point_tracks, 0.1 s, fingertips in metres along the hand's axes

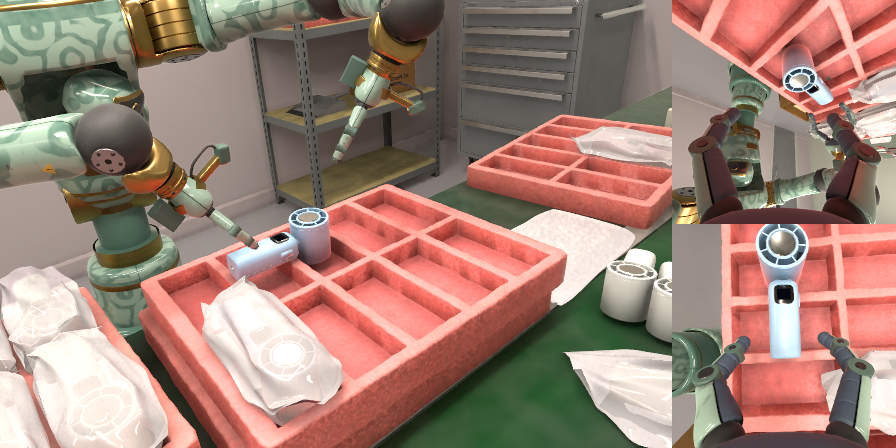R -115 11 579, 54 52 66, 60 32 -74, 54, tips 0 -33 97, 0 32 97. L 8 -97 607, -43 78 46, -14 44 -88, 70, tips 0 41 96, 0 -40 97. Camera 401, -9 -89 -45
0: (157.2, 171.8, 0.499)
1: (223.2, 222.3, 0.606)
2: (251.9, 243.3, 0.551)
3 thumb: (0.000, -0.033, 0.097)
4 index: (0.000, 0.032, 0.097)
10: (388.4, 52.5, 0.551)
11: (336.4, 155.8, 0.567)
12: (346.1, 133.6, 0.646)
13 thumb: (0.000, 0.041, 0.096)
14 index: (0.000, -0.040, 0.097)

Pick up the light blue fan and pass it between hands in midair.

0: (155.9, 170.9, 0.499)
1: (222.2, 221.6, 0.606)
2: (250.8, 242.4, 0.551)
10: (388.7, 53.4, 0.552)
11: (336.8, 156.6, 0.568)
12: (346.4, 134.2, 0.647)
